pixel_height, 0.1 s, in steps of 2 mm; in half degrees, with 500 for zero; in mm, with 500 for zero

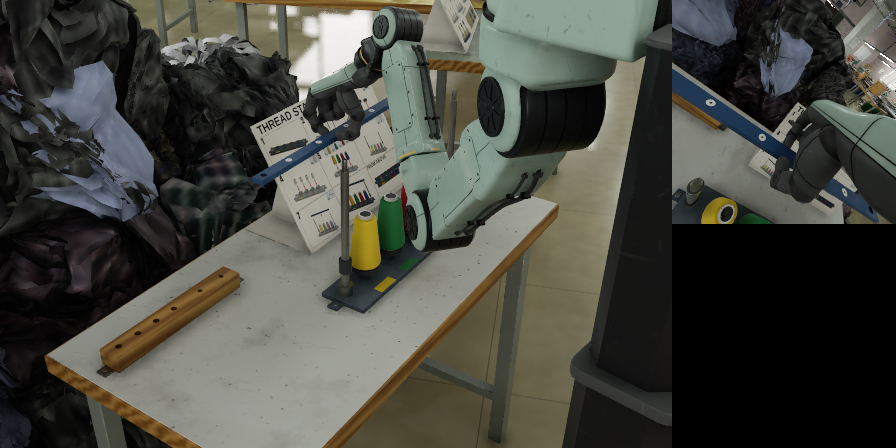R -13 640 1397, -1 100 0, -81 -1 58, 9, tips 23 36 129, 24 74 131, 8 54 76, -14 52 67. Camera 1695, -1 51 86, 100 1 0

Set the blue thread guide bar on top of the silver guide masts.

R352125534500500501491t501508497i502492496m500500500r500500500
